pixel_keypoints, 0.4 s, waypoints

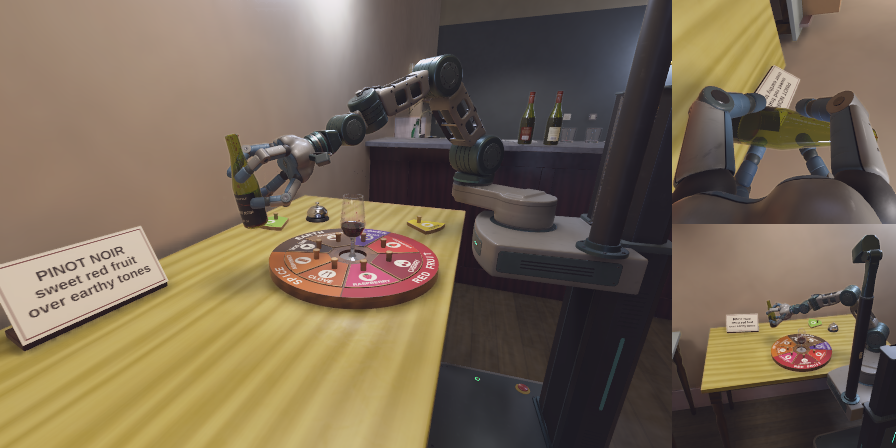R -180 -76 652, -77 52 -36, -61 -76 23, 61, tips 0 -43 156, 33 0 157, 0 37 157, -48 0 157. Base. Camera 342, 0 -95 -31

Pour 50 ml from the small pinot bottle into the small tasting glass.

R419449567378498539361460530t500520493i471500486m500469486r531500490 B500500500
